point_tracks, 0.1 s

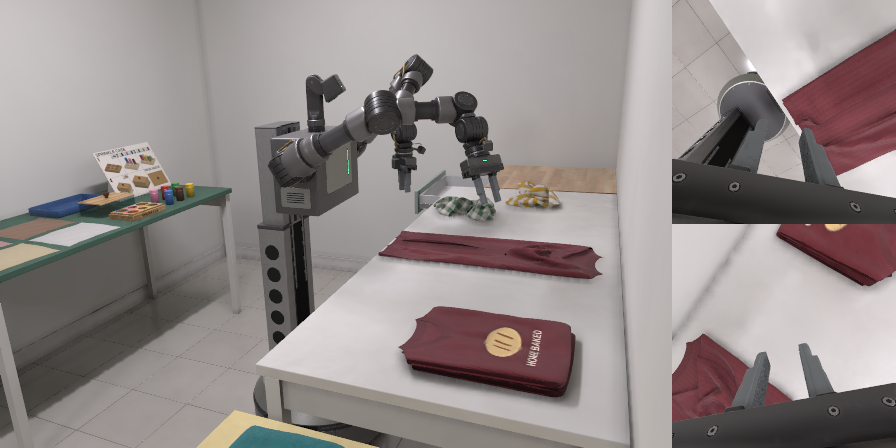R 436 -71 1581, 22 96 -16, -94 16 -32, 34. L 257 -135 2090, 5 96 28, 34 25 -91, 37. Base. Camera 1495, -5 -96 -28
0: (478.3, 157.7, 1.599)
1: (497.4, 196.5, 1.589)
2: (481.1, 199.2, 1.572)
10: (403.2, 155.1, 2.056)
11: (407.2, 188.4, 2.064)
12: (400.3, 185.5, 2.116)
base: (0.000, 0.000, 0.000)

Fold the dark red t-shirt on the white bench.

0: (476.3, 157.9, 1.603)
1: (495.1, 196.6, 1.595)
2: (479.0, 199.5, 1.577)
10: (403.2, 155.6, 2.057)
11: (407.1, 189.0, 2.064)
12: (400.4, 186.1, 2.116)
